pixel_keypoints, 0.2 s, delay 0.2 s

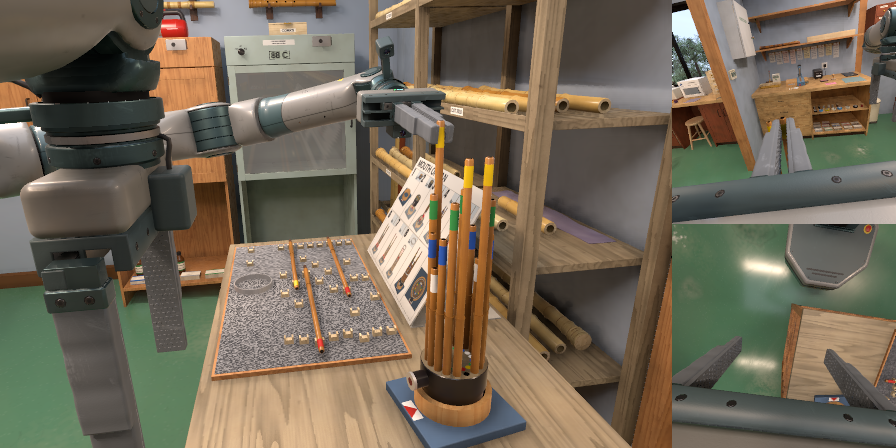R -133 118 331, 3 95 31, -14 -31 94, 128. L 133 -119 598, 23 45 -86, -97 10 -21, 9. Base. Camera 489, -3 -95 -31

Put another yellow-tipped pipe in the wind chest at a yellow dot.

R288509499 L568333504593368506608366503 B500500500
